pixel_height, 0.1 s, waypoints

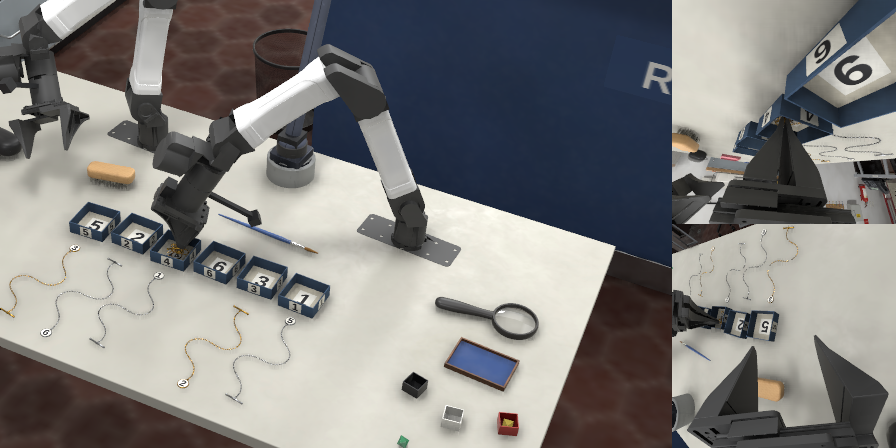R -463 1239 1722, 24 71 -67, -95 32 -1, 75. L -189 1337 1582, -48 88 1, -3 -1 -100, 3. Camera 1357, 5 63 78, 100 -7 0

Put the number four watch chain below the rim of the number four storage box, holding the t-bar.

L183242021500500499497
